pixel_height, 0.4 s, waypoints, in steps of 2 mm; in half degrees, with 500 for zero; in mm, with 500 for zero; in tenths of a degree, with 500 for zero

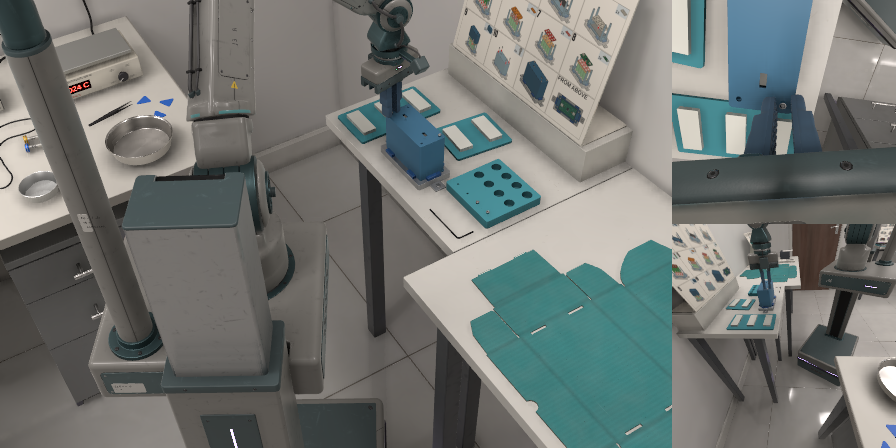R 48 982 1310, 1 100 1, -74 1 -67, 12. Base. Camera 1899, -4 70 71, 100 6 0

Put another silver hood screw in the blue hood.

R391105460500404500500 B500500500
